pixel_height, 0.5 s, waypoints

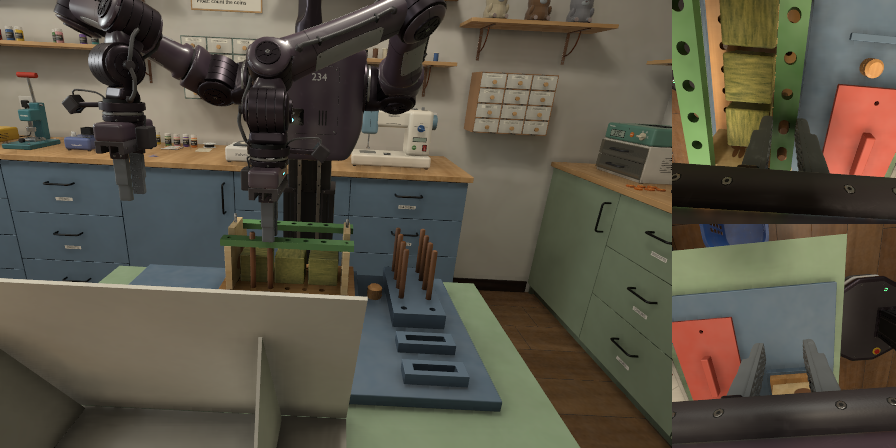R -353 196 692, 0 100 0, 2 0 100, 36. L -105 252 663, 0 100 0, -2 0 -100, 22. Base. Camera 409, 2 33 94, 100 -5 0

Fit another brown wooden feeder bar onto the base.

R132189213500500500500 L289216187500500500504 B500500500
